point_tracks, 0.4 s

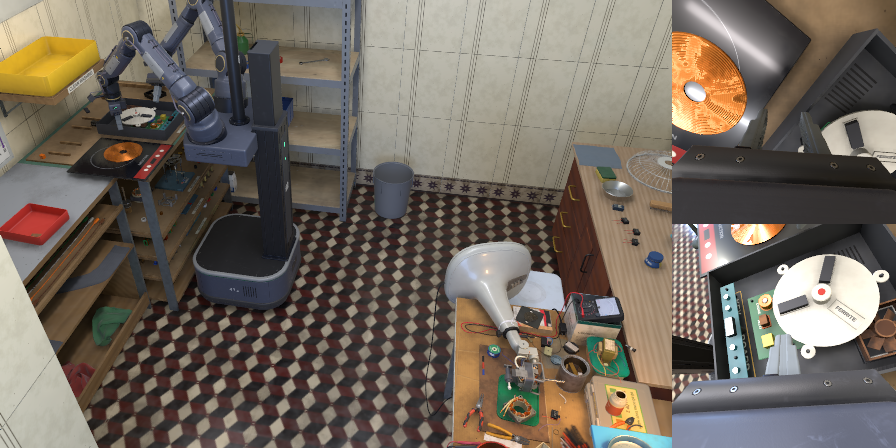R -845 -585 2691, -13 99 -6, -92 -9 37, 0. L -955 -439 2531, -1 79 61, -34 -58 74, 41. Base. Camera 1316, 1 -79 -62
0: (158.8, 73.6, 2.698)
1: (156.8, 98.5, 2.687)
2: (153.4, 98.5, 2.694)
10: (112.6, 98.5, 2.457)
11: (118.5, 120.5, 2.553)
12: (119.3, 126.7, 2.508)
base: (0.000, 0.000, 0.000)

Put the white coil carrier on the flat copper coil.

0: (158.0, 80.1, 2.693)
1: (154.9, 104.3, 2.671)
2: (150.9, 104.0, 2.675)
10: (123.6, 87.5, 2.541)
11: (129.0, 109.2, 2.638)
12: (129.9, 115.0, 2.593)
